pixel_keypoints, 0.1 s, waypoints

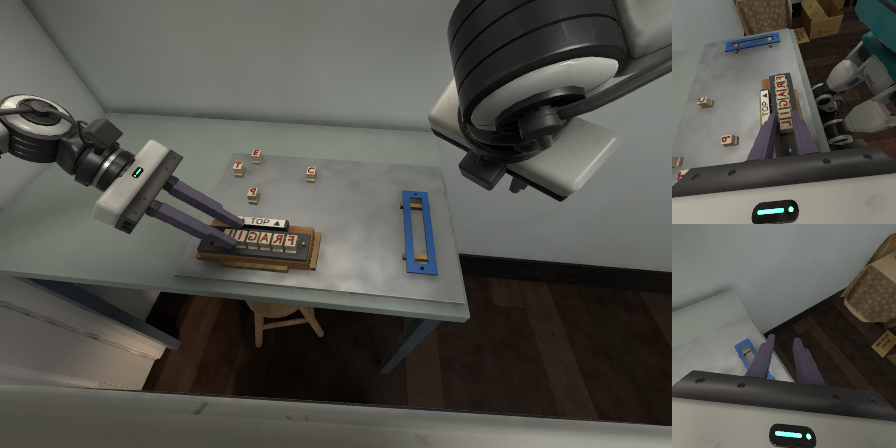R 218 -66 357, 49 7 87, 68 59 -43, 35. L -177 13 459, 71 49 51, -13 80 -59, 28. Base. Camera 443, 0 -59 -80

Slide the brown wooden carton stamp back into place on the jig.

R669378501645408501684440500 L321452501390526504399495497 B499500475
